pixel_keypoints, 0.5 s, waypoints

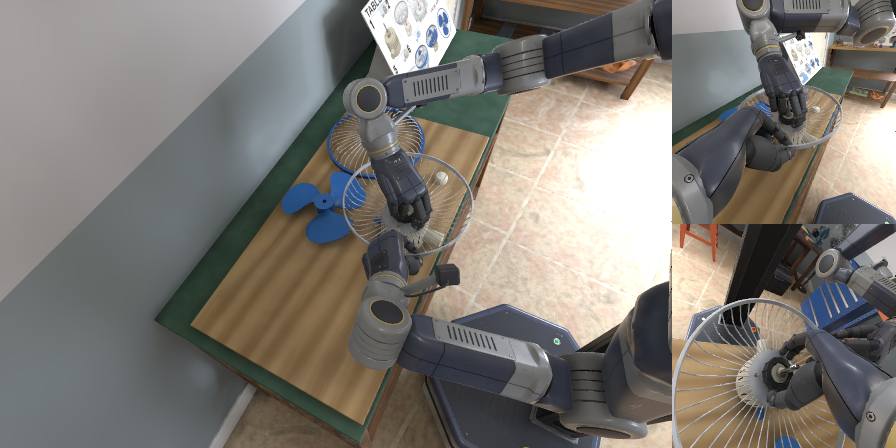R 142 -32 768, 10 55 83, 53 68 -51, 61, tips 15 9 125, 24 85 126, 6 85 126, -10 40 66, -22 39 59. L 140 57 678, 57 12 81, 37 84 -39, 0, tips 17 -40 124, 19 -52 125, 7 -45 63, -10 -43 56, -22 -41 51. Base. Camera 757, -10 -55 -83

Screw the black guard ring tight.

R572416499554461494584489505t500500500m500500500r500500500l500500500 L545539500579553500574539500t504486495i501514494m500500500r500500500l500500500
